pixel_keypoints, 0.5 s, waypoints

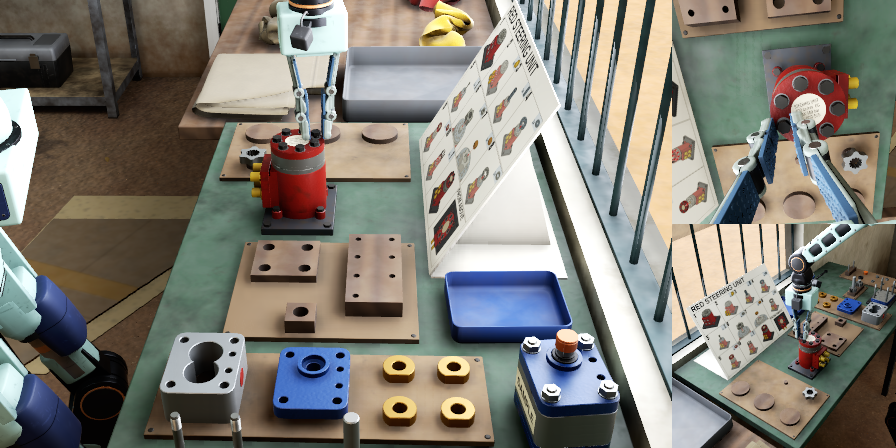R -31 -151 1288, 2 84 54, -99 8 -9, 18. Base. Camera 1527, -2 -85 -53

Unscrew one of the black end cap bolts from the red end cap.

R477237501491344507467355494 B500500500
